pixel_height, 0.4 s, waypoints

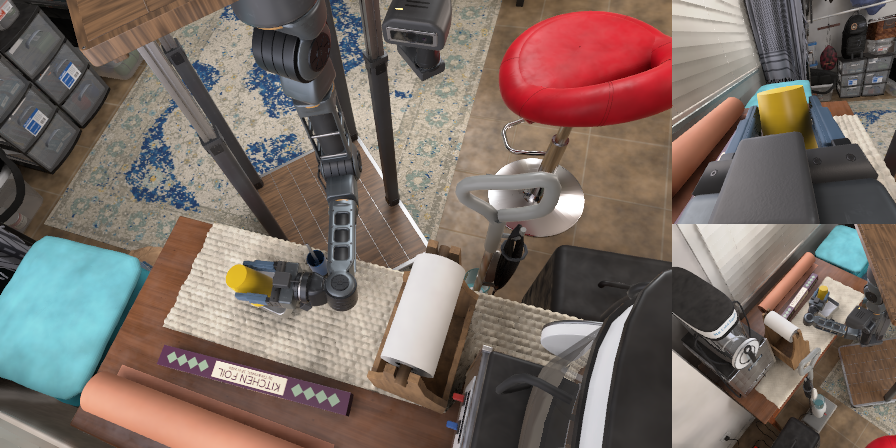R -371 927 338, -99 -5 15, 15 0 99, 65. Camera 1129, -15 88 44, 99 17 0

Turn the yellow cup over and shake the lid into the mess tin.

R249287163499500490499
